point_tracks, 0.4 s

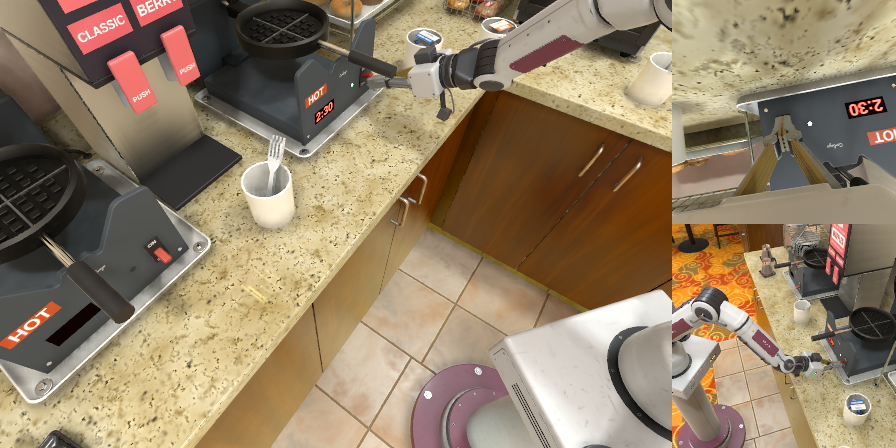R 93 -338 843, -74 -15 66, -56 69 -47, 0. Camera 1451, 0 -57 -82
0: (419.2, 74.7, 0.764)
1: (376.1, 78.7, 0.848)
2: (371.8, 82.9, 0.839)

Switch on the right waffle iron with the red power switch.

0: (449.8, 74.1, 0.724)
1: (405.9, 75.3, 0.819)
2: (393.3, 88.5, 0.791)
